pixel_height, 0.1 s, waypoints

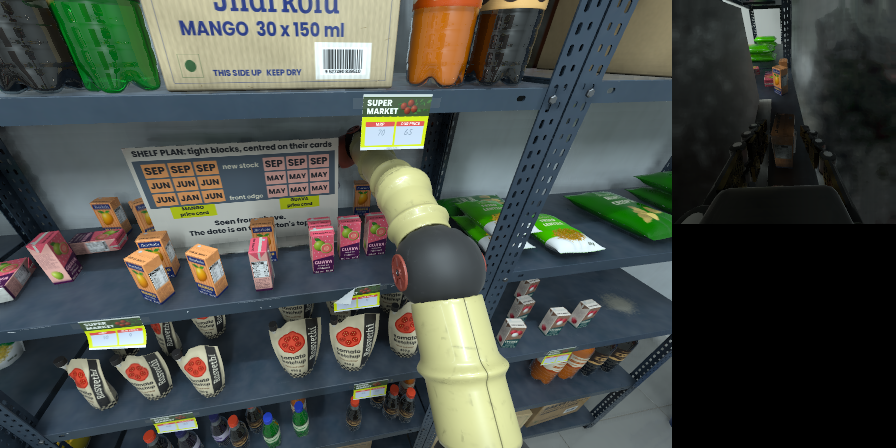R -188 313 635, -89 44 -13, -15 0 99, 53. Base. Head -10 32. Camera 400, 0 53 85, 100 0 0

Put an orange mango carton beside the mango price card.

R262194086500500500460 B500499500 E500501
